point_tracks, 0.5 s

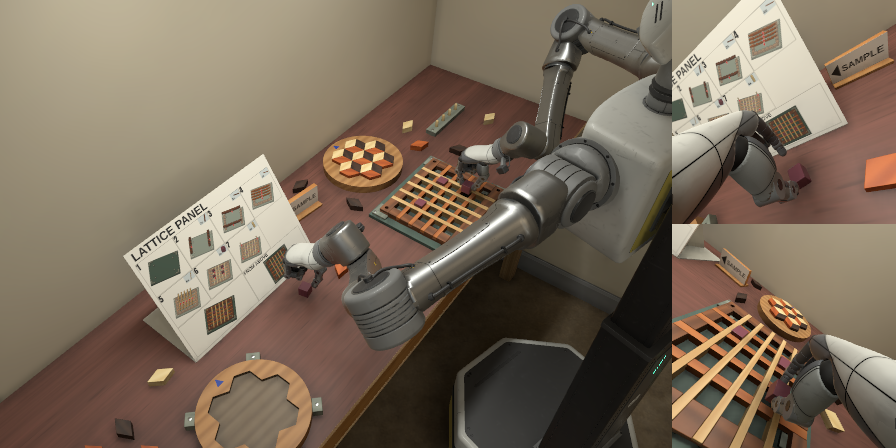R 370 -113 1639, -2 68 74, -78 -47 41, 10, tips 16 32 133, 17 68 135, 7 49 68, -11 47 60. L -77 131 1423, -3 68 73, 90 33 -27, 25, tips 14 -22 134, 17 -80 136, 7 -47 80, -11 -43 71. Base. Camera 1966, -2 -70 -71
0: (475.5, 149.8, 1.550)
1: (471.8, 185.0, 1.633)
2: (462.5, 180.4, 1.645)
3: (0.016, 0.032, 0.133)
4: (0.017, 0.068, 0.135)
5: (0.007, 0.049, 0.068)
6: (-0.011, 0.047, 0.060)
10: (302.9, 244.5, 1.336)
11: (311.7, 280.1, 1.417)
12: (295.3, 273.6, 1.429)
13: (0.014, -0.022, 0.134)
14: (0.017, -0.080, 0.136)
15: (0.007, -0.047, 0.080)
16: (-0.011, -0.043, 0.071)
base: (0.000, 0.000, 0.000)

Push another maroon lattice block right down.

0: (475.0, 153.0, 1.560)
1: (469.3, 187.3, 1.644)
2: (463.2, 184.0, 1.652)
3: (0.020, 0.074, 0.112)
4: (0.026, 0.025, 0.111)
5: (0.007, 0.048, 0.068)
6: (-0.011, 0.046, 0.060)
10: (303.0, 244.4, 1.336)
11: (311.6, 280.1, 1.417)
12: (295.4, 273.6, 1.429)
14: (0.017, -0.080, 0.135)
15: (0.007, -0.047, 0.079)
16: (-0.011, -0.044, 0.071)
